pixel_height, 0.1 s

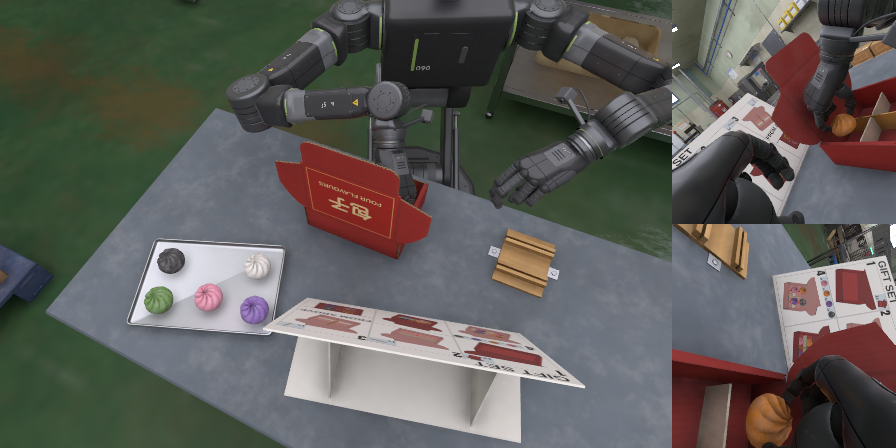R 59 764 489, -37 91 -20, 48 0 -88, 28, tips 15 18 125, 15 76 125, 6 45 62, -10 43 56, -22 42 51. L 283 694 468, -38 91 -17, 83 42 37, 31, tips 15 -24 124, 23 -69 125, 6 -70 125, -10 -40 66, -22 -39 59. Base. Camera 857, -4 85 52, 100 5 0

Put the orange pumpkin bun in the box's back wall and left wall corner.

R379220062500500500485t501512498i501488498m500500500r500499500l500500500 L505197162500500500500t500500500i500499500m500500500r500500500l500500500 B500500500
